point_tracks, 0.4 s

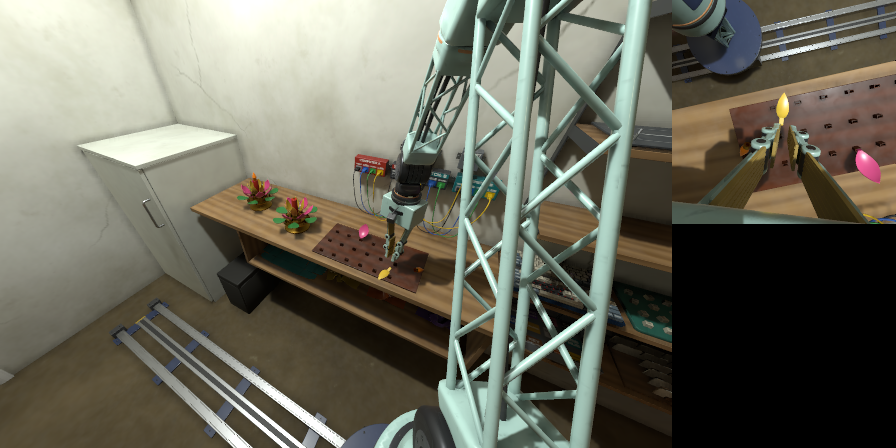R 213 110 844, -2 80 60, -66 -47 59, 16. Base. Head -20 37. Camera 682, 0 -80 -60
0: (397.4, 227.3, 0.772)
1: (395.4, 254.9, 0.833)
2: (387.7, 249.8, 0.855)
base: (0.000, 0.000, 0.000)
head: (-0.344, 0.640)

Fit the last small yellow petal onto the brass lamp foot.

0: (398.0, 233.0, 0.783)
1: (396.6, 259.9, 0.844)
2: (388.9, 254.8, 0.866)
